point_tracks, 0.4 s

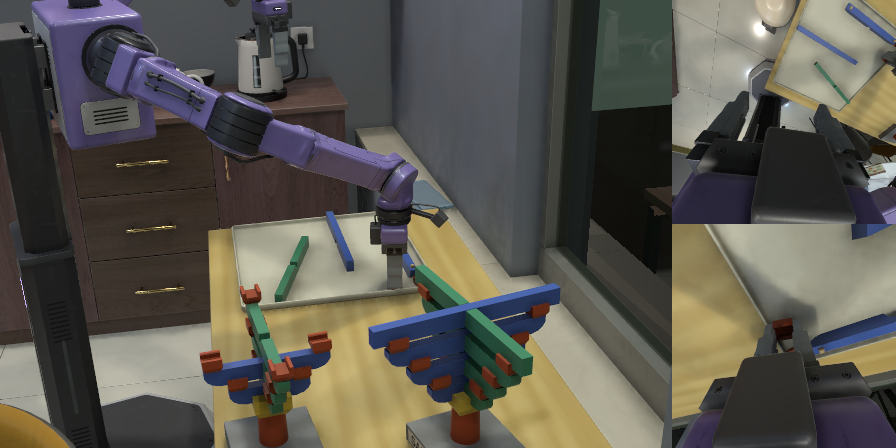R 115 106 1657, 4 92 39, 6 -39 92, 26. L -137 -363 1836, 4 92 39, 41 34 -85, 94. Base. Camera 772, -4 -92 -39
0: (393.1, 220.5, 1.611)
1: (393.9, 282.4, 1.636)
2: (393.8, 271.9, 1.678)
10: (267.8, -1.1, 1.790)
11: (281.2, 60.1, 1.788)
12: (263.0, 51.2, 1.885)
base: (0.000, 0.000, 0.000)

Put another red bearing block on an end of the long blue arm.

0: (399.5, 198.8, 1.611)
1: (400.6, 258.2, 1.648)
2: (399.7, 253.9, 1.666)
10: (267.8, -1.2, 1.790)
11: (281.2, 60.1, 1.788)
12: (263.0, 51.2, 1.884)
